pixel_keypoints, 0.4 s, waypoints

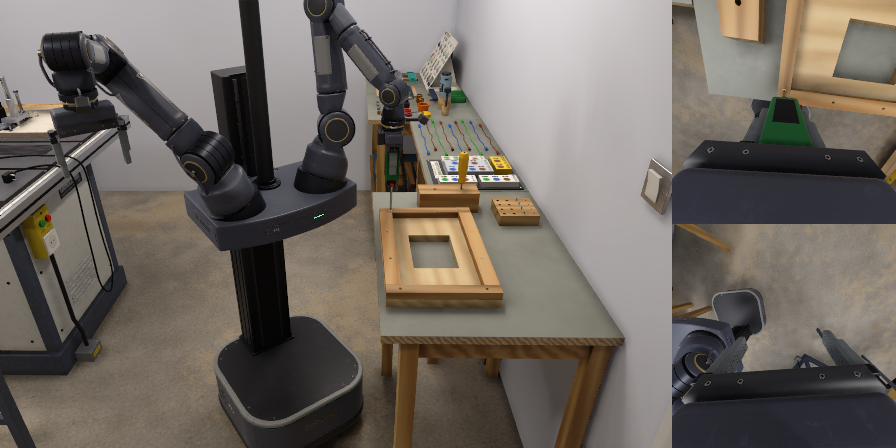R -492 -124 1068, 2 87 49, -83 29 -47, 110. L 167 -169 1549, 2 87 50, 0 50 -87, 42. Base. Camera 810, -2 -87 -49

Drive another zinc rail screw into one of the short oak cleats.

R248324499295398500229420499 L556353498555415501553405495 B500500500
